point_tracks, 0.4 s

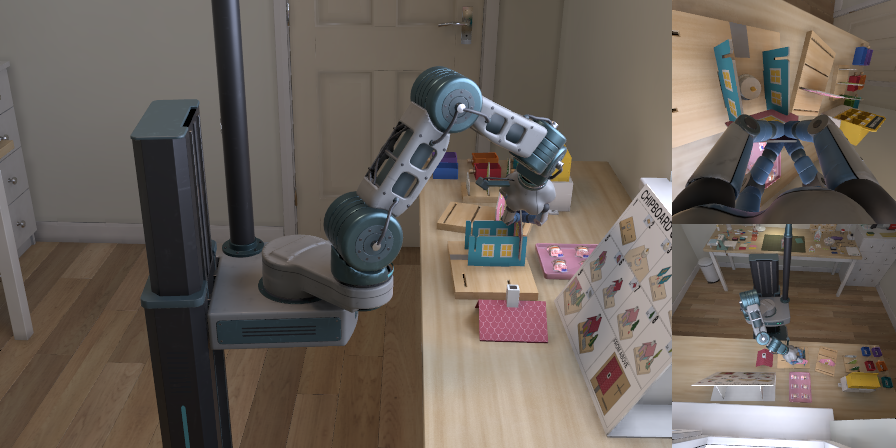R 400 -24 1765, 5 42 91, 74 -63 25, 3, tips 0 -11 156, 11 0 156, 0 11 156, -11 0 156. Base. Camera 856, -2 -91 -42
0: (528.2, 186.4, 1.656)
1: (515.5, 215.1, 1.762)
2: (522.6, 208.5, 1.768)
3: (0.000, -0.011, 0.156)
4: (0.011, 0.000, 0.156)
5: (0.000, 0.011, 0.156)
6: (-0.011, 0.000, 0.156)
base: (0.000, 0.000, 0.000)

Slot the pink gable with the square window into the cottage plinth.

0: (527.7, 190.8, 1.661)
1: (515.6, 218.8, 1.767)
2: (521.8, 213.1, 1.772)
3: (0.000, 0.009, 0.143)
4: (-0.020, 0.000, 0.133)
5: (0.000, -0.021, 0.132)
6: (0.019, 0.000, 0.135)
